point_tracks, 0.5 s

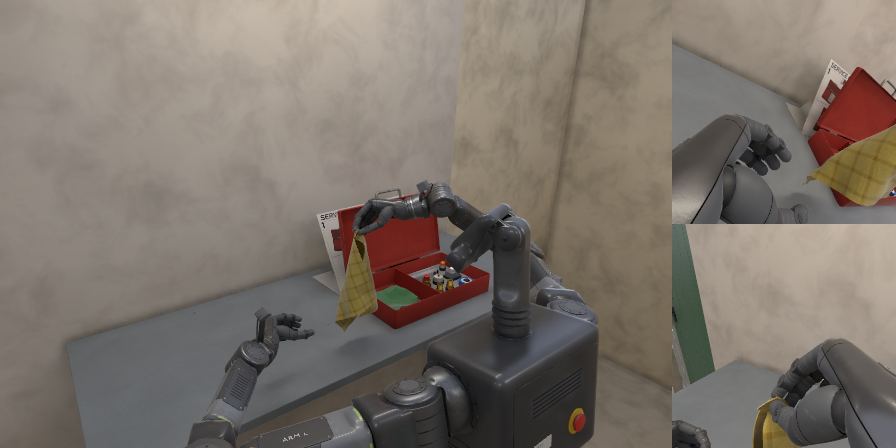R 64 19 1190, -67 74 -10, -68 -55 48, 0, tips 17 44 122, 21 58 125, 4 56 125, -13 52 122, -27 54 109. L -83 255 1129, 80 6 60, 56 27 -78, 45, tips 15 -17 124, 21 -77 125, 4 -77 125, -12 -78 122, -27 -79 109. Base. Camera 782, -1 -94 -34
0: (389.5, 196.7, 1.202)
1: (362.3, 232.5, 1.185)
2: (356.8, 228.2, 1.195)
3: (0.017, 0.044, 0.122)
4: (0.021, 0.058, 0.125)
5: (0.004, 0.056, 0.125)
6: (-0.013, 0.052, 0.122)
7: (-0.027, 0.054, 0.109)
10: (258.1, 329.8, 1.057)
11: (308.5, 331.9, 1.103)
12: (295.2, 320.2, 1.154)
13: (0.015, -0.017, 0.124)
14: (0.021, -0.077, 0.125)
15: (0.004, -0.077, 0.125)
16: (-0.012, -0.078, 0.122)
17: (-0.027, -0.079, 0.109)
base: (0.000, 0.000, 0.000)

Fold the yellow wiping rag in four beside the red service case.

0: (389.5, 196.6, 1.202)
1: (362.3, 232.4, 1.185)
2: (356.9, 228.2, 1.195)
3: (0.017, 0.056, 0.117)
4: (0.020, 0.047, 0.121)
5: (0.004, 0.052, 0.123)
7: (-0.027, 0.055, 0.109)
10: (258.2, 329.9, 1.057)
11: (308.5, 331.9, 1.103)
12: (295.2, 320.2, 1.154)
14: (0.021, -0.076, 0.125)
15: (0.004, -0.076, 0.125)
16: (-0.012, -0.077, 0.122)
